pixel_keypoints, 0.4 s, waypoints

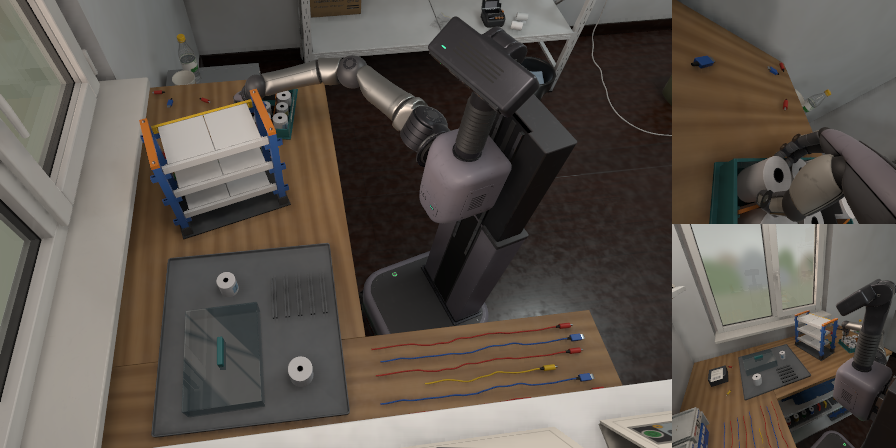R -310 -372 1596, 0 54 84, -65 -64 41, 35, tips 12 15 104, 20 62 105, 6 62 105, -8 36 47. Base. Camera 1207, 0 -54 -84

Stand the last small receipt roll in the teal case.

R403299507412344508406335504t502518496i499491498m500492498r500500500
